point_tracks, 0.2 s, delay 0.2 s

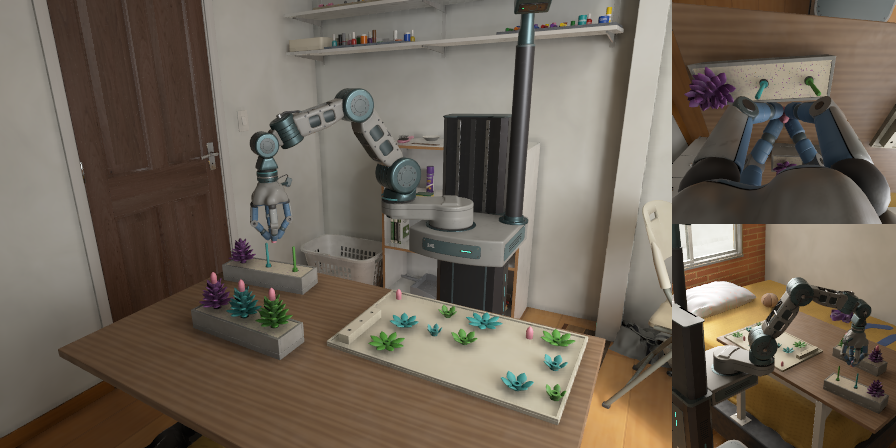R -184 29 1393, 5 95 30, 26 28 -93, 11, tips 0 -15 157, 15 0 157, 0 15 158, -15 0 157. Base. Camera 601, -4 -95 -30
0: (268.2, 193.1, 1.357)
1: (271.5, 231.3, 1.407)
2: (272.9, 234.4, 1.379)
3: (0.000, -0.015, 0.157)
4: (0.015, 0.000, 0.157)
5: (0.000, 0.015, 0.158)
6: (-0.015, 0.000, 0.157)
base: (0.000, 0.000, 0.000)

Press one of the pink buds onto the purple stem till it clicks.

0: (243.3, 185.8, 1.407)
1: (247.0, 223.5, 1.452)
2: (247.9, 225.4, 1.433)
3: (0.000, -0.011, 0.155)
4: (0.008, 0.000, 0.154)
5: (0.000, 0.008, 0.154)
6: (-0.010, 0.000, 0.154)
